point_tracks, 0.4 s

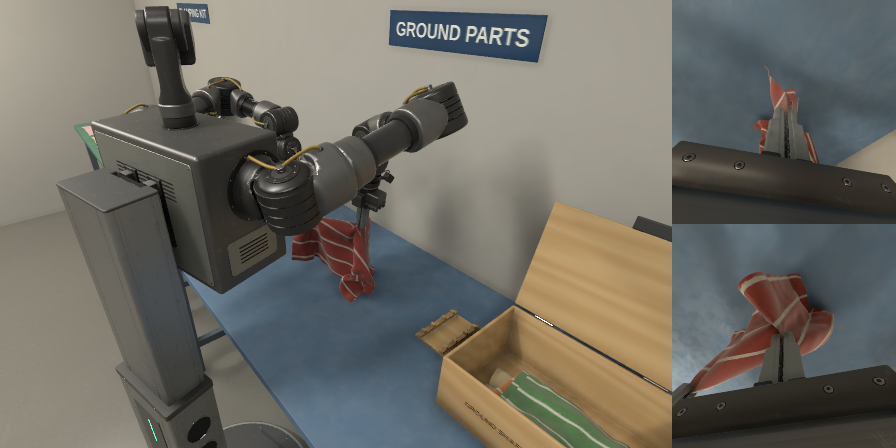R 75 -3 1220, -9 82 56, 78 41 -48, 2. L -115 -31 1276, 16 91 38, 57 -40 72, 2. Base. Camera 803, -1 -87 -49
0: (365.8, 187.0, 1.153)
1: (357.3, 220.6, 1.225)
2: (363.3, 223.7, 1.215)
10: (290.3, 176.3, 1.230)
11: (300.3, 211.7, 1.284)
12: (295.7, 214.4, 1.268)
base: (0.000, 0.000, 0.000)

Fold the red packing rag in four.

0: (353.7, 194.1, 1.194)
1: (346.5, 226.3, 1.266)
2: (351.7, 229.0, 1.257)
10: (281.7, 180.1, 1.265)
11: (291.2, 214.5, 1.319)
12: (287.1, 216.9, 1.304)
